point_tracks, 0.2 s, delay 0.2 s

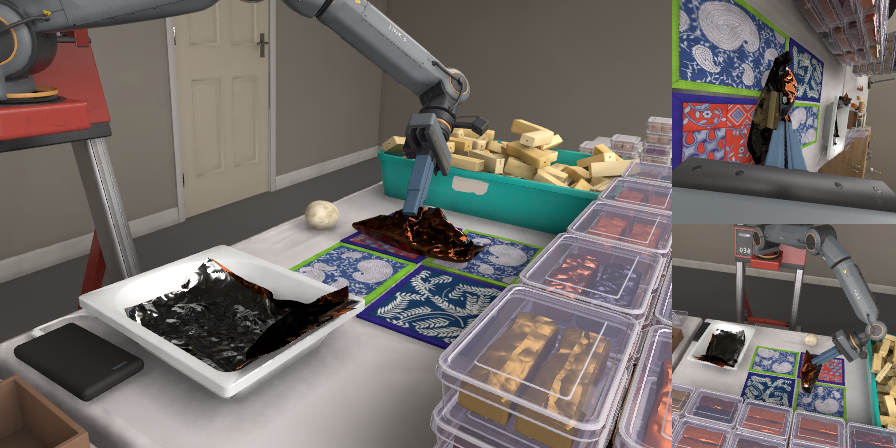R 132 -24 913, -29 86 -43, -41 -52 -75, 2. Camera 352, 4 -94 -34
0: (426.0, 154.1, 0.965)
1: (412.6, 212.5, 0.921)
2: (408.9, 205.9, 0.905)

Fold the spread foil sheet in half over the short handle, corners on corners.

0: (419.8, 140.6, 0.932)
1: (410.4, 205.3, 0.905)
2: (405.1, 199.5, 0.885)
